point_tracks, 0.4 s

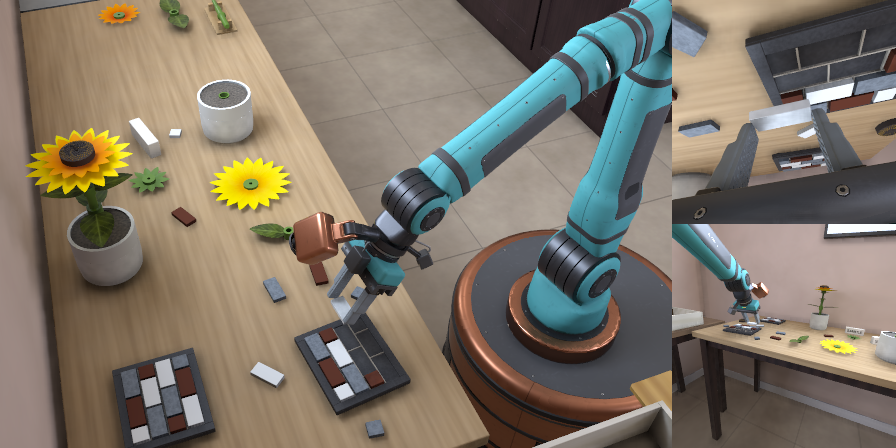R 12 136 1225, -50 77 40, 44 62 -65, 52. Camera 1017, 0 -72 -69
0: (379.5, 250.0, 1.176)
1: (333.0, 288.7, 1.248)
2: (351.8, 318.4, 1.201)

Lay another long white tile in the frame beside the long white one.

0: (383.0, 271.6, 1.176)
1: (336.6, 310.2, 1.246)
2: (355.5, 339.6, 1.201)
